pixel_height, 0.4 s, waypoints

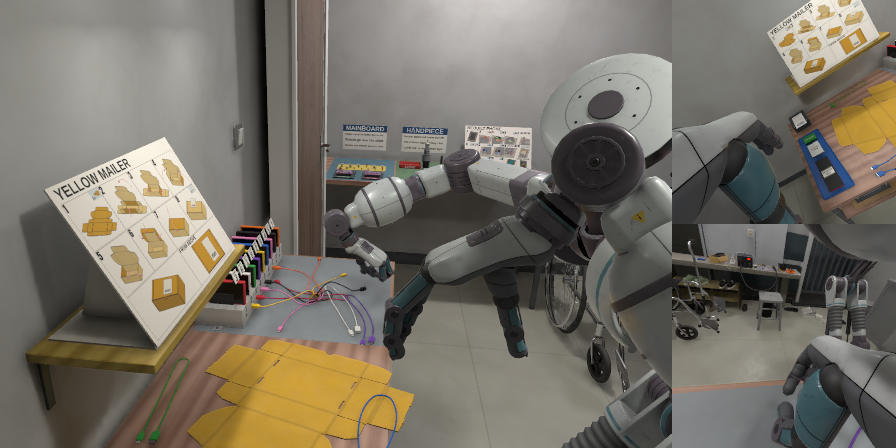R 152 787 1608, 15 94 32, 84 6 -55, 3, tips 24 41 132, 27 75 135, 9 54 92. L 152 346 539, 0 100 0, 100 0 -8, 119, tips 21 14 152, 30 -130 154, 6 -130 154. Base. Camera 825, 1 35 94, 100 -2 0

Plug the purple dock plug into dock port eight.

R375275055499467499503t500498501i500502501m500500501 L456340479 B500500500
